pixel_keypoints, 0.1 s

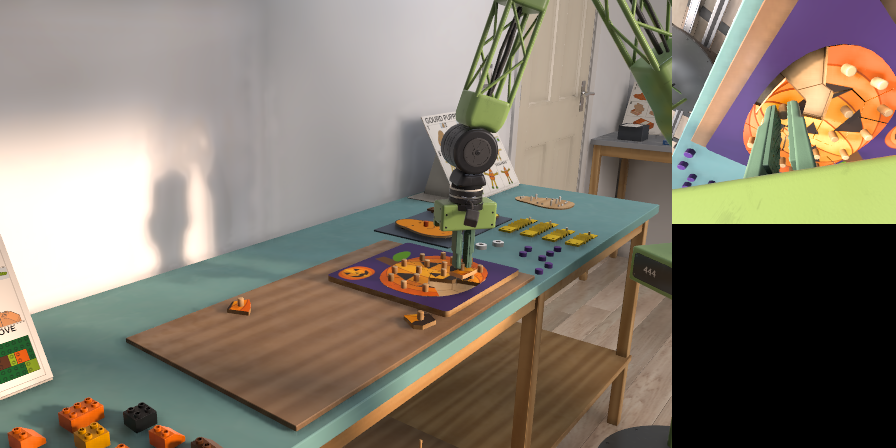R 250 89 1288, 0 96 28, -98 6 -21, 11. Base. Camera 497, 0 -96 -28

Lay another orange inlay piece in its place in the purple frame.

R628488503630572503619574504 B500500500
